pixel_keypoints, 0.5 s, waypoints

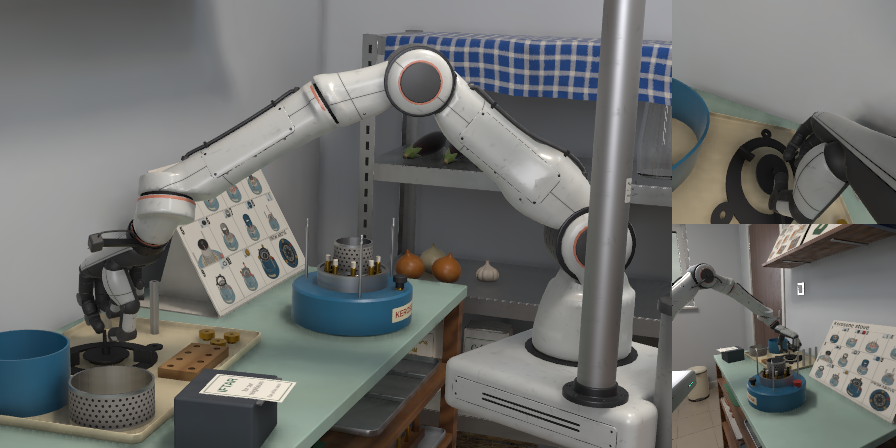R -370 184 1783, -5 97 25, -67 -22 71, 13, tips 24 42 155, 25 91 156, 9 62 106, -14 57 94, -30 56 84. Base. Camera 607, 2 -98 -21

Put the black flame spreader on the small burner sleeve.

R273586504276695505268687503t500500500i500500500m500500500r500500500l501500500 B500500500
